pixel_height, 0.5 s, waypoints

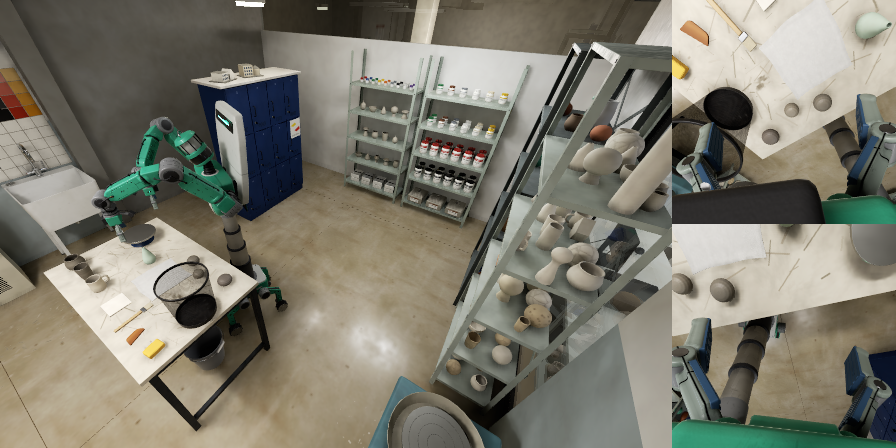R -1118 991 1418, 0 100 0, -52 0 85, 116. L -1080 944 1066, 0 100 0, -52 0 85, 116. Base. Camera 1397, 2 62 79, 100 -3 0

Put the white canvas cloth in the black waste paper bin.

R153223318500532500425 L131255331500532500428 B500500500
